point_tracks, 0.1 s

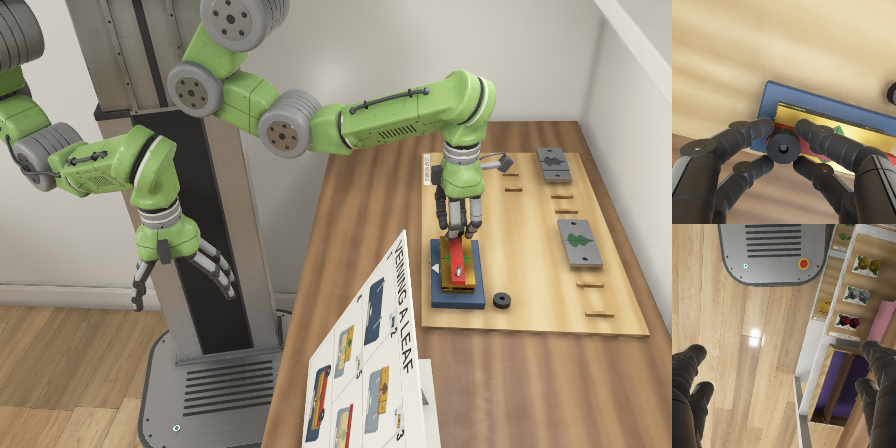R -248 109 979, 7 79 61, 99 -13 6, 126, tips 18 -74 147, 18 74 147, -18 74 147, -18 -74 147. L 218 6 1080, 7 79 61, 14 60 -79, 17, tips 18 16 147, 18 -17 147, -18 -17 146, -18 16 147. Base. Camera 755, -7 -79 -61
0: (166.2, 232.5, 0.906)
1: (138.6, 295.6, 0.974)
2: (228.1, 283.8, 0.983)
3: (0.018, -0.074, 0.147)
4: (0.018, 0.074, 0.147)
5: (-0.018, 0.074, 0.147)
6: (-0.018, -0.074, 0.147)
10: (459.2, 170.3, 1.008)
11: (458.5, 232.5, 1.066)
12: (452.3, 220.3, 1.095)
13: (0.018, 0.016, 0.147)
14: (0.018, -0.017, 0.147)
15: (-0.018, -0.017, 0.146)
16: (-0.018, 0.016, 0.147)
base: (0.000, 0.000, 0.000)

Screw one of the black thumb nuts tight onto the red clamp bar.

0: (166.1, 232.4, 0.906)
1: (138.6, 295.6, 0.974)
2: (228.1, 283.8, 0.983)
10: (459.1, 170.4, 1.007)
11: (457.7, 232.0, 1.067)
12: (452.7, 221.0, 1.093)
13: (0.018, 0.013, 0.147)
14: (0.018, -0.014, 0.147)
15: (-0.018, -0.014, 0.147)
16: (-0.018, 0.013, 0.147)
